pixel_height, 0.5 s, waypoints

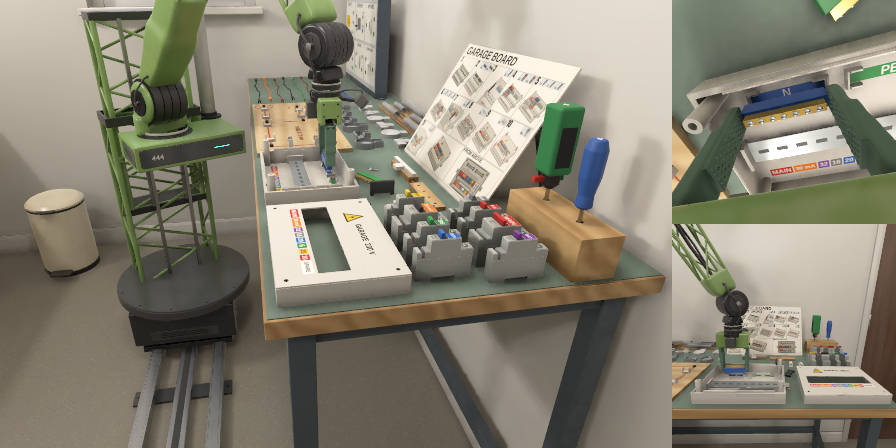R -22 339 1031, 0 100 0, 18 0 -98, 79. Base. Camera 377, 0 45 90, 100 0 0

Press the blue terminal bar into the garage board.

R327167012499500499492 B500500500
